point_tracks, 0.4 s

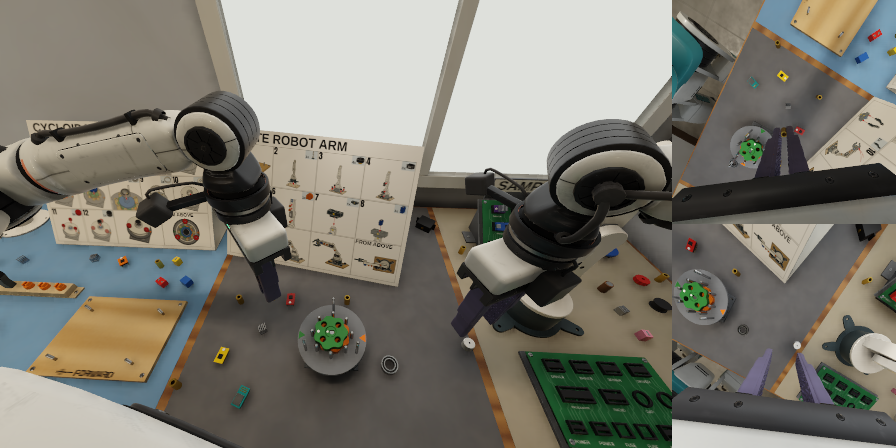R 210 143 379, 0 73 69, 94 -24 25, 44. L -109 106 414, 1 75 66, -59 -53 61, 11. Base. Head 18 44. Camera 494, 0 -72 -69
0: (513.6, 270.9, 0.296)
1: (457.4, 325.8, 0.371)
2: (491.5, 311.6, 0.387)
10: (252.1, 234.7, 0.335)
11: (264.8, 281.4, 0.423)
12: (272.8, 294.1, 0.404)
base: (0.000, 0.000, 0.000)
head: (0.313, 0.760)

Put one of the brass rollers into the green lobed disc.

0: (513.7, 271.1, 0.296)
1: (457.4, 325.9, 0.371)
2: (491.4, 311.7, 0.387)
10: (307.4, 245.9, 0.321)
11: (308.8, 291.4, 0.409)
12: (316.6, 300.0, 0.398)
head: (0.311, 0.760)
